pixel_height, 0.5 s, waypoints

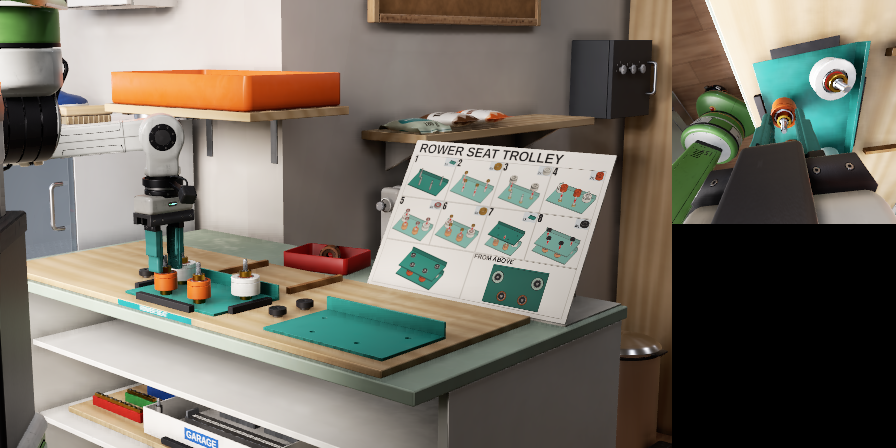R -299 377 1747, 0 100 0, 67 0 74, 32. Base. Camera 449, 0 17 98, 100 0 0

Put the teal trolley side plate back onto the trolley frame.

R186242112500500500500
